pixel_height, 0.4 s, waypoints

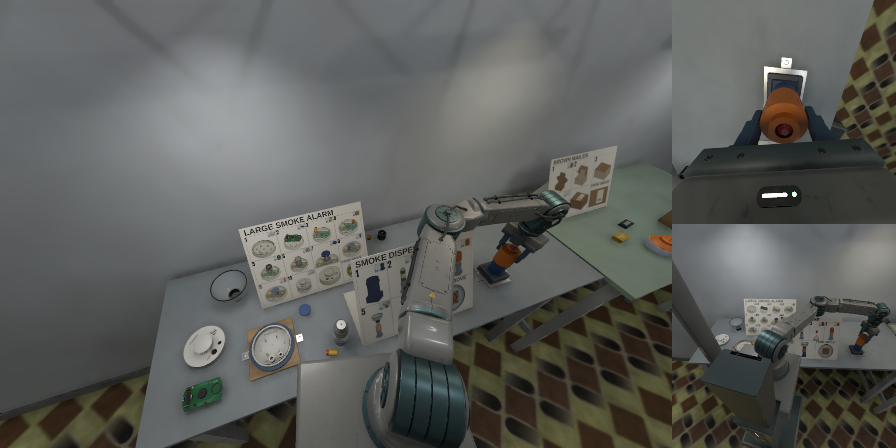R 615 672 513, 1 100 0, 48 0 -88, 59. Base. Camera 814, 0 72 70, 100 0 0

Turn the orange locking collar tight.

R508252142500501500517 B500500500
